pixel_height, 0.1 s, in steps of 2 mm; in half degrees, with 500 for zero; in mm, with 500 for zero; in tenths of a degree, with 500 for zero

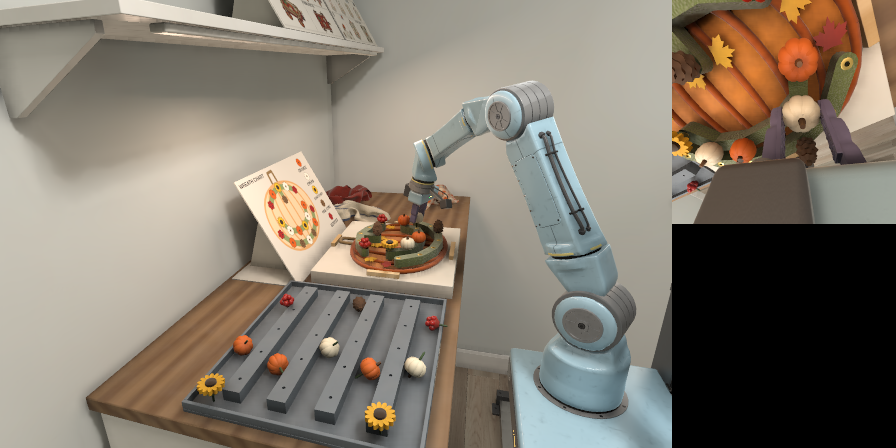R 210 400 1143, -16 98 14, 64 -1 77, 34. Base. Camera 1363, -1 34 94, 100 4 0

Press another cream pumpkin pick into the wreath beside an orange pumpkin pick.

R413219479500500500466 B500500500
